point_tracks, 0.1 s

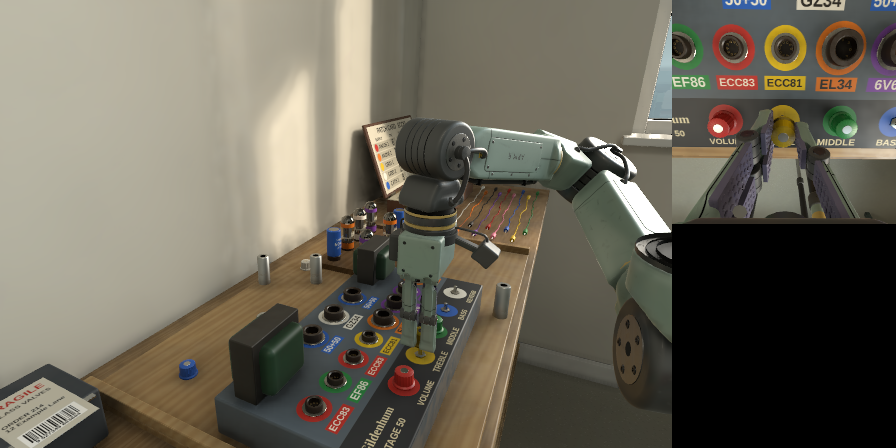R 117 144 572, 1 95 33, 47 -29 83, 21. Base. Camera 432, -1 -95 -32
0: (426.7, 246.8, 0.533)
1: (416.5, 336.3, 0.555)
2: (425.5, 321.1, 0.589)
base: (0.000, 0.000, 0.000)

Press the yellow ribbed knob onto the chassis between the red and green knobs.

0: (426.6, 253.6, 0.535)
1: (418.9, 338.4, 0.565)
2: (423.4, 330.7, 0.582)
